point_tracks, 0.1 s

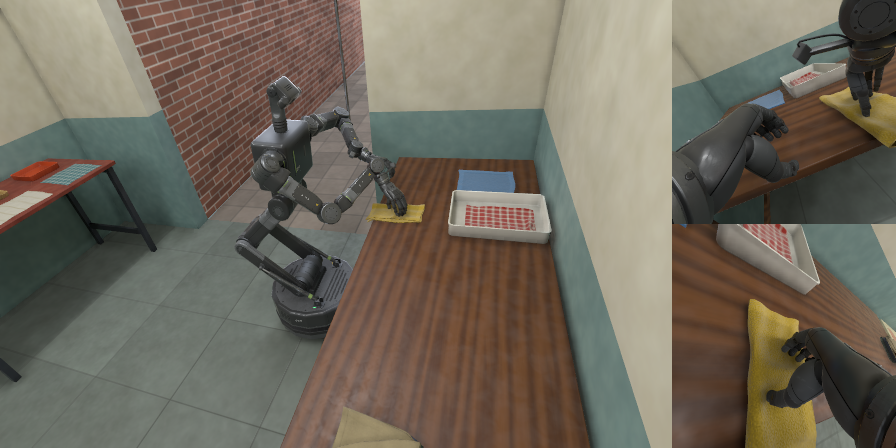R 281 -68 1696, 10 83 55, 68 35 -65, 69, tips 15 6 125, 21 89 125, 4 91 125, -13 86 122, -27 86 110. L 252 -238 1856, 38 92 11, -80 27 54, 47, tips 15 -16 124, 21 -78 125, 4 -78 125, -12 -79 122, -27 -80 109. Base. Camera 986, -13 -80 -58
0: (395.0, 185.7, 1.630)
1: (387.8, 205.4, 1.725)
2: (402.7, 211.6, 1.667)
3: (0.015, 0.006, 0.125)
4: (0.021, 0.089, 0.125)
5: (0.004, 0.091, 0.125)
6: (-0.013, 0.086, 0.122)
7: (-0.027, 0.086, 0.110)
10: (375.6, 154.4, 1.843)
11: (378.6, 178.6, 1.874)
12: (390.1, 174.2, 1.837)
13: (0.015, -0.016, 0.124)
14: (0.021, -0.078, 0.125)
15: (0.004, -0.078, 0.125)
16: (-0.012, -0.079, 0.122)
17: (-0.027, -0.080, 0.109)
base: (0.000, 0.000, 0.000)

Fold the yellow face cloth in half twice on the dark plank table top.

0: (394.9, 184.3, 1.626)
1: (387.7, 204.2, 1.720)
2: (402.5, 210.3, 1.663)
3: (0.015, 0.005, 0.125)
4: (0.021, 0.088, 0.125)
5: (0.004, 0.089, 0.125)
6: (-0.013, 0.087, 0.122)
7: (-0.027, 0.086, 0.109)
10: (375.5, 154.6, 1.842)
11: (378.5, 178.8, 1.872)
12: (389.8, 174.4, 1.836)
13: (0.016, -0.015, 0.124)
15: (0.004, -0.079, 0.125)
16: (-0.013, -0.079, 0.122)
17: (-0.027, -0.081, 0.110)
